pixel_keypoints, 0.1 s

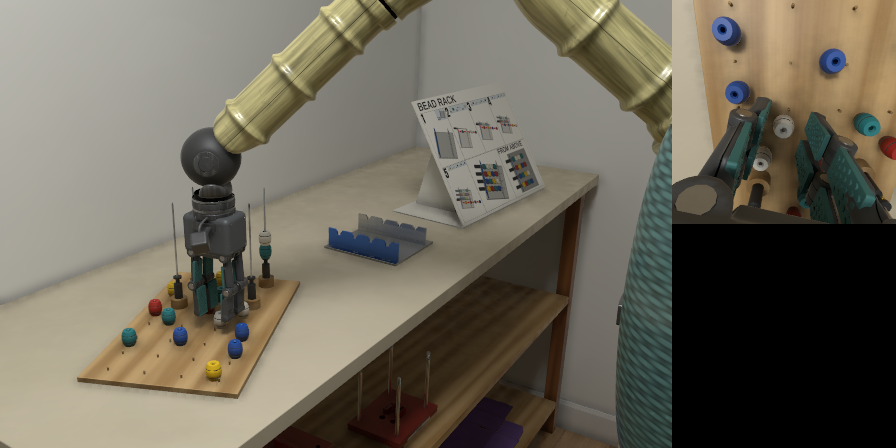R -181 122 1138, 0 95 32, -91 -14 40, 36. Base. Camera 541, 1 -94 -33

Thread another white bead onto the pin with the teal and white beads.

R379521505398634505368624505 B500500500
